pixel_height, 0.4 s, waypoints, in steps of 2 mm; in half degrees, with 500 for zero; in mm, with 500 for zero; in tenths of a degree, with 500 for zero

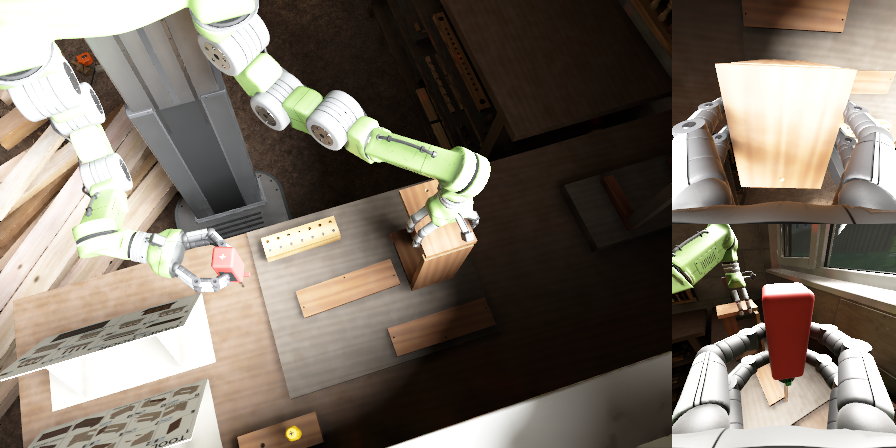R -235 980 320, 97 17 -17, -17 0 -99, 35, tips 18 -23 145, 18 28 146, -18 28 146, -18 -23 144. L 215 1099 446, 0 100 -2, -95 0 -32, 119, tips 18 68 147, 18 -67 146, -18 -67 147, -18 67 146. Base. Camera 2208, -2 92 38, 100 2 0

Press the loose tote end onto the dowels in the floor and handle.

R225263615500500500485t500538479i498446467m498446468r498549465 L441221564499501500508t500504500i500495500m500495500r500504500 B500500500
